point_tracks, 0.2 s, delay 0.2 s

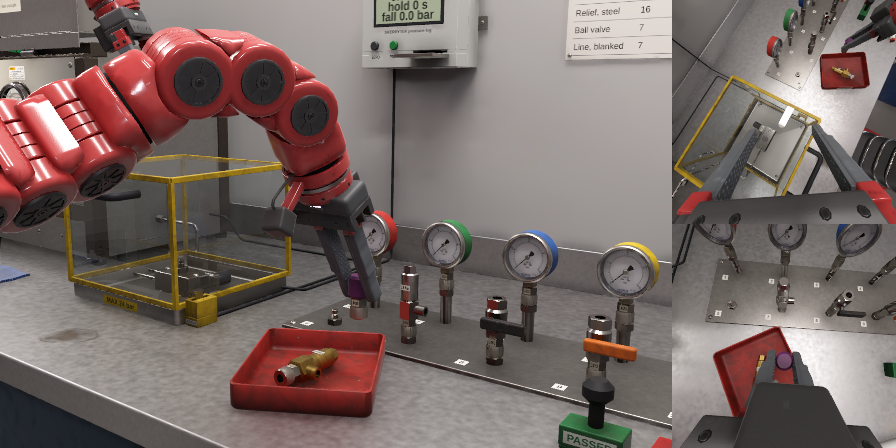R 27 72 818, 29 80 52, 78 11 -61, 22. L -241 -170 1024, 43 88 17, -7 22 -97, 80. Camera 332, 0 -98 -19
0: (327.8, 200.1, 0.755)
1: (344.3, 283.4, 0.831)
2: (374.4, 289.6, 0.805)
10: (125.0, 24.5, 1.003)
11: (154.8, 105.5, 0.976)
12: (175.7, 101.1, 1.073)

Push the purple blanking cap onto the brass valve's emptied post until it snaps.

0: (298.4, 189.1, 0.864)
1: (317.1, 263.6, 0.937)
2: (330.3, 265.6, 0.927)
10: (125.2, 24.6, 1.003)
11: (155.0, 105.6, 0.976)
12: (175.9, 101.2, 1.073)
